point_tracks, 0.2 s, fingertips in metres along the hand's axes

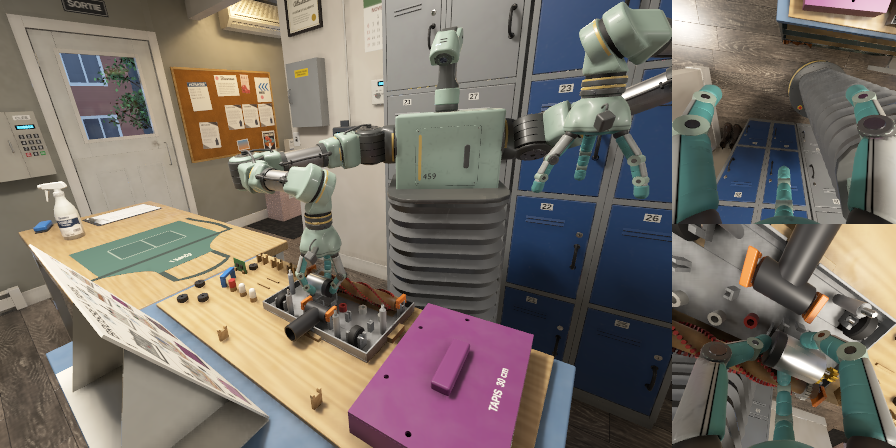R -27 143 728, 7 94 34, -77 -17 62, 40, tips 0 -24 146, 25 15 147, -26 15 146. L 460 -76 578, 7 94 34, -100 6 6, 142, tips 0 82 147, 71 -41 147, -71 -41 147. Base. Camera 445, -7 -94 -34
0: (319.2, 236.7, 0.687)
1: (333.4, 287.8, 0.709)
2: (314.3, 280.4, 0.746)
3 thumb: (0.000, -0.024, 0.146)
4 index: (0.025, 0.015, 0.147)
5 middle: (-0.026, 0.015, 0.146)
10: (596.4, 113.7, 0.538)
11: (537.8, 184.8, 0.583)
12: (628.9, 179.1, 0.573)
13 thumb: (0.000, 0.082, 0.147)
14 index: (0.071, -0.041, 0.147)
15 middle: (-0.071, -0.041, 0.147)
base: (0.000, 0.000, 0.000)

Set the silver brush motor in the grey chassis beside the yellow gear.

0: (320.0, 238.5, 0.688)
1: (331.5, 288.4, 0.716)
2: (317.2, 282.7, 0.743)
3 thumb: (0.000, -0.014, 0.142)
4 index: (0.000, 0.008, 0.136)
5 middle: (-0.002, 0.008, 0.136)
10: (596.5, 113.7, 0.538)
11: (537.9, 184.8, 0.583)
12: (629.0, 179.1, 0.573)
